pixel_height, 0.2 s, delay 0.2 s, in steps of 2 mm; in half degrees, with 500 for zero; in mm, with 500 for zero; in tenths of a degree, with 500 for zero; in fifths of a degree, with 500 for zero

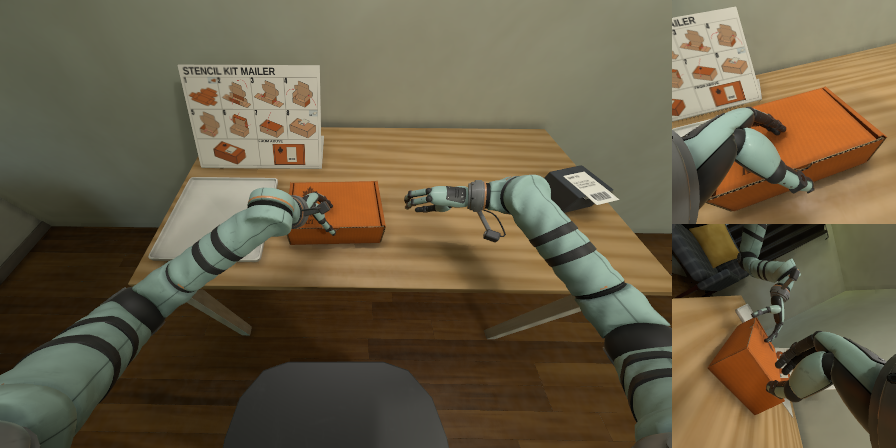R 188 436 360, -49 81 34, -85 -52 2, 20, tips 12 23 105, 18 55 105, 3 56 106. L -15 460 345, 56 83 1, 13 -8 -99, 73, tips 13 3 105, 18 -81 106, 6 -85 104. Base. Head 0 46. Camera 1337, 0 82 58, 100 0 0

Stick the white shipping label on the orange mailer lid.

R436208453503520512504t500498500i500503500m500502500 L320207455501507505479t500489500i500511500m497515501 B500500500
